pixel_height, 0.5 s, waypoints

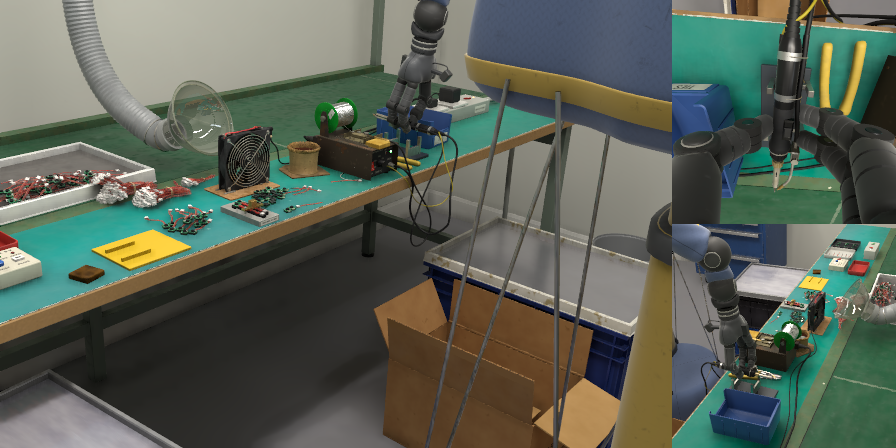R 196 486 1888, -11 99 12, -65 2 -76, 21, tips 0 -21 176, 15 21 177, -15 24 178. Camera 574, 2 37 93, 100 -4 0

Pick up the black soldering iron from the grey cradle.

R406124078502503502486t500524489i500481492m500479492
